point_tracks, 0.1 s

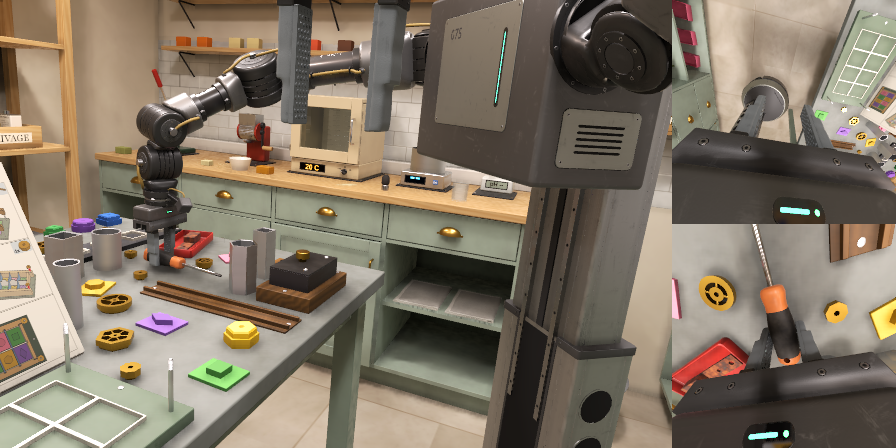R -380 73 1096, -6 97 24, -43 19 -88, 33. L -1 -76 331, -7 97 24, -90 -16 40, 50. Base. Camera 388, 7 -97 -24
0: (159.6, 202.7, 1.066)
1: (169.5, 253.5, 1.119)
2: (151.8, 259.6, 1.072)
10: (347.9, -96.4, 0.302)
11: (288.0, 104.3, 0.344)
12: (384.0, 112.1, 0.317)
base: (0.000, 0.000, 0.000)

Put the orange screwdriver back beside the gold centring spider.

0: (160.1, 207.4, 1.068)
1: (164.5, 259.8, 1.106)
2: (157.8, 262.2, 1.089)
10: (349.0, -96.8, 0.301)
11: (288.8, 104.1, 0.344)
12: (385.0, 112.0, 0.316)
